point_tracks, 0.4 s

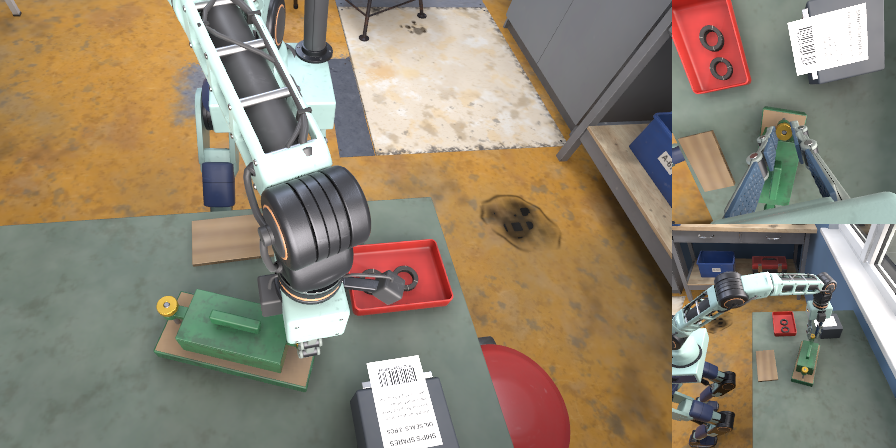R -41 147 554, -9 54 83, 21 83 -52, 25. Base. Camera 660, 9 -54 -84
0: (307.2, 297.8, 0.454)
1: (301.3, 317.3, 0.566)
2: (307.2, 349.9, 0.543)
base: (0.000, 0.000, 0.000)

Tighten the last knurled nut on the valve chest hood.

0: (308.5, 296.8, 0.456)
1: (310.2, 326.7, 0.561)
2: (300.2, 337.9, 0.552)
